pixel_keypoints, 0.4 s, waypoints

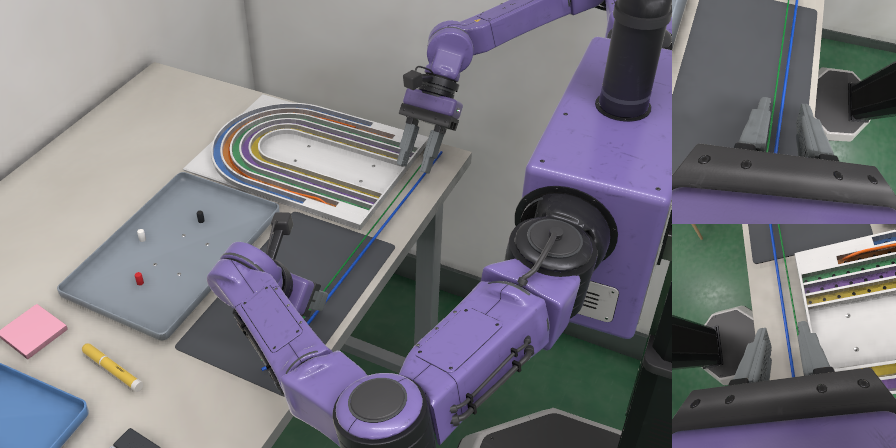R 139 -108 1548, -29 95 10, -87 -30 40, 34. L -43 107 1317, 36 18 92, 86 31 -40, 34. Base. Camera 1816, -4 -74 -67

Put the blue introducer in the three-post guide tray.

R597325509585425512571418506 L440608511479625514465617506 B500500500
